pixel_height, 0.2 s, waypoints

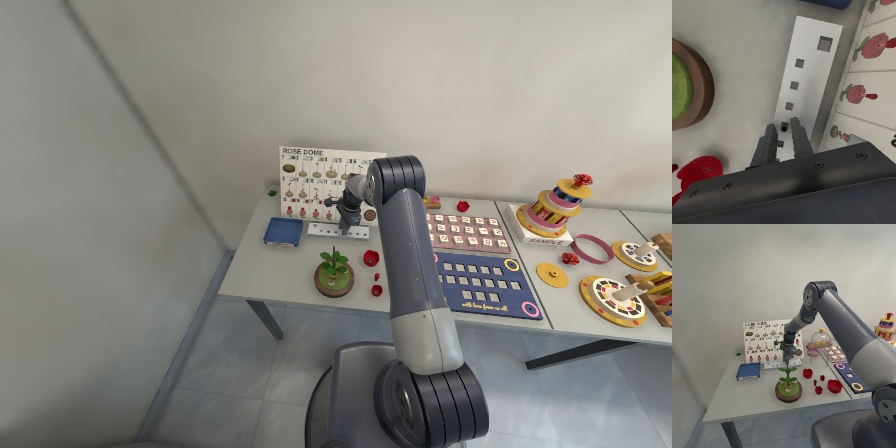R 29 734 580, -19 98 -8, -40 0 91, 22. Base. Head 6 50. Camera 779, 0 77 64, 100 0 0

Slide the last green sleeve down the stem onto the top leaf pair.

R342230036500500500500 B500500500 E503501
